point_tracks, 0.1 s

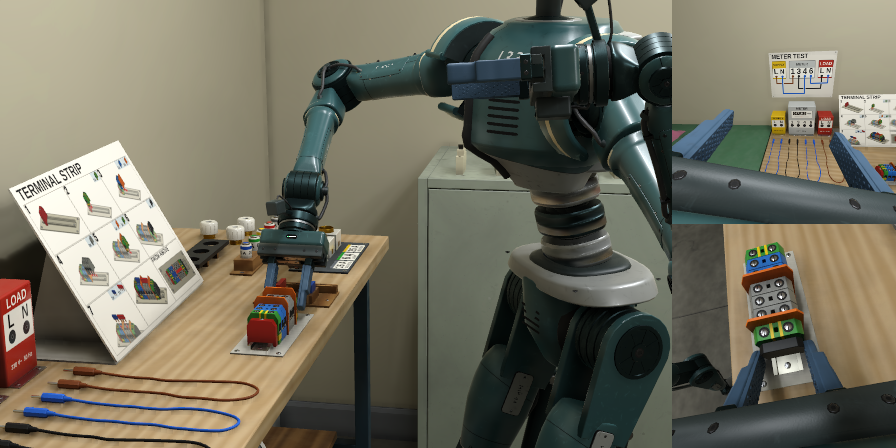R -84 127 1853, -13 90 -42, -98 -5 21, 45. L 133 -151 1195, -99 5 14, 14 2 99, 110. Base. Camera 602, -2 -97 -24
0: (294.8, 234.4, 1.903)
1: (303.0, 301.2, 1.846)
2: (265.2, 298.8, 1.860)
10: (574.5, 73.7, 1.178)
11: (461.8, 89.9, 1.259)
12: (457.7, 72.0, 1.131)
base: (0.000, 0.000, 0.000)

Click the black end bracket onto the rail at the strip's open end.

0: (294.1, 235.1, 1.902)
1: (299.3, 301.7, 1.847)
2: (267.3, 299.7, 1.858)
10: (571.7, 74.3, 1.177)
11: (459.2, 90.7, 1.259)
12: (454.6, 73.1, 1.130)
base: (0.000, 0.000, 0.001)
